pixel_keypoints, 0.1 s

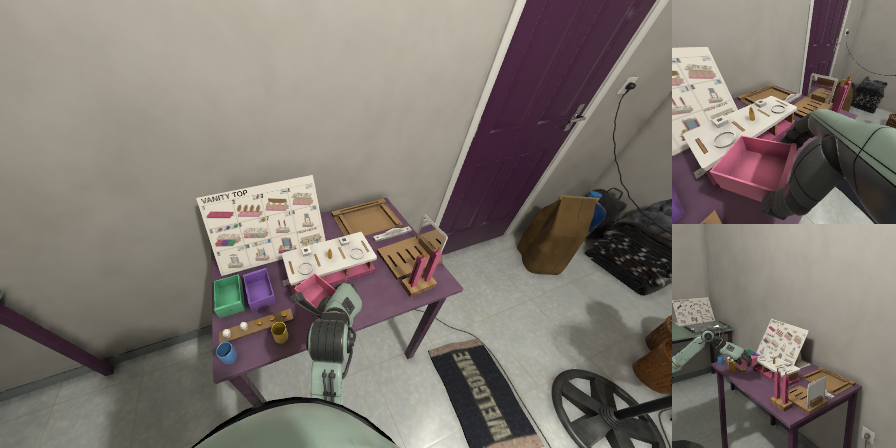R -23 228 742, -38 35 86, 72 -47 51, 78, tips 20 7 149, 31 103 150, 8 103 150, -14 52 67. Base. Head -23 43. Camera 805, 0 -73 -69

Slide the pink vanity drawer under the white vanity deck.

R501608497476624513499601494t501520499i499490500m500490499r500500500 E500500
